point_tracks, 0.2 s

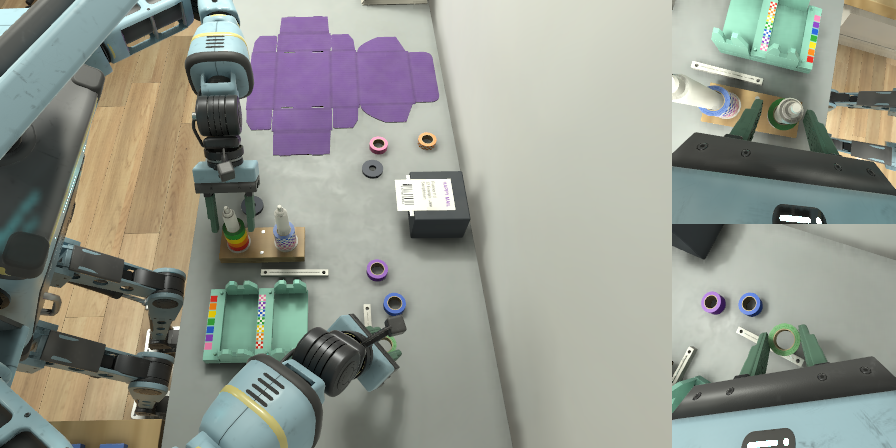R 83 206 833, 46 11 88, 62 67 -41, 41. L -197 2 930, 3 91 41, -100 3 1, 58. Base. Camera 882, -1 -52 -85
0: (353.2, 352.0, 0.728)
1: (371.8, 329.9, 0.846)
2: (395.3, 357.1, 0.821)
10: (224.6, 163.4, 0.881)
11: (211.8, 224.4, 0.930)
12: (252.4, 223.3, 0.930)
base: (0.000, 0.000, 0.000)

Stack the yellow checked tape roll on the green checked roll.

0: (337.0, 332.1, 0.723)
1: (352.2, 310.9, 0.843)
2: (377.2, 331.8, 0.823)
10: (223.9, 158.9, 0.877)
11: (211.1, 220.4, 0.926)
12: (251.9, 219.3, 0.925)
